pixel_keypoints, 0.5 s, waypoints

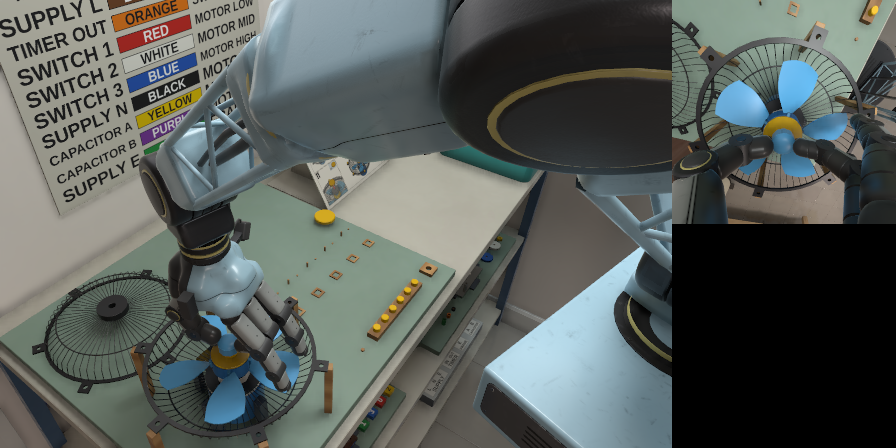R -151 170 743, 3 79 61, 94 18 -28, 22, tips 0 -25 157, 30 95 176, 0 21 160, -30 95 176. Base. Camera 763, 2 -78 -63

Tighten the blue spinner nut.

R378589498376677494411678507t500495500i500500500m500504500r500500500 B500500500
